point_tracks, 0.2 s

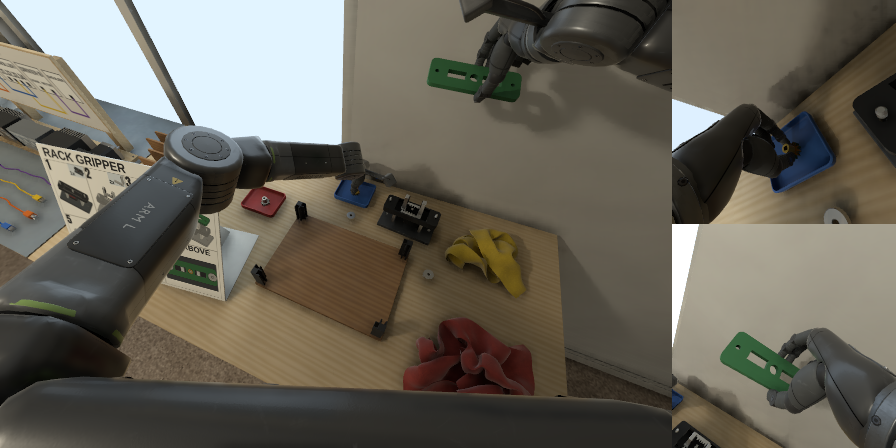R 243 -240 432, 2 22 97, 25 -94 21, 48, tips 16 14 124, 24 77 125, 6 77 126, -10 43 56, -22 42 51. L 59 -110 796, -11 52 85, -39 76 -52, 1, tips 15 -35 124, 16 -59 125, 7 -44 71, -10 -40 64, -21 -39 57. Base. Head 2 55. Camera 624, 0 -56 -83
0: (535.6, 0.4, 0.315)
1: (479.9, 94.3, 0.425)
2: (485.4, 60.1, 0.439)
3: (0.016, 0.014, 0.124)
4: (0.024, 0.077, 0.125)
5: (0.006, 0.077, 0.126)
6: (-0.010, 0.043, 0.056)
7: (-0.022, 0.042, 0.051)
10: (362.1, 157.9, 0.695)
11: (353.2, 189.2, 0.791)
12: (355.7, 184.4, 0.802)
13: (0.015, -0.035, 0.124)
14: (0.016, -0.059, 0.125)
15: (0.007, -0.044, 0.071)
16: (-0.010, -0.040, 0.064)
17: (-0.021, -0.039, 0.057)
base: (0.000, 0.000, 0.000)
head: (0.036, 0.961)

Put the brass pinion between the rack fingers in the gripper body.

0: (535.8, 0.2, 0.314)
1: (480.6, 90.3, 0.426)
2: (484.9, 63.6, 0.437)
3: (0.016, 0.029, 0.122)
4: (0.023, 0.070, 0.124)
5: (0.006, 0.069, 0.123)
10: (362.4, 155.0, 0.687)
11: (353.5, 186.9, 0.783)
12: (355.8, 182.3, 0.794)
13: (0.017, -0.046, 0.121)
14: (0.018, -0.047, 0.122)
15: (0.007, -0.044, 0.068)
16: (-0.010, -0.040, 0.061)
17: (-0.020, -0.040, 0.055)
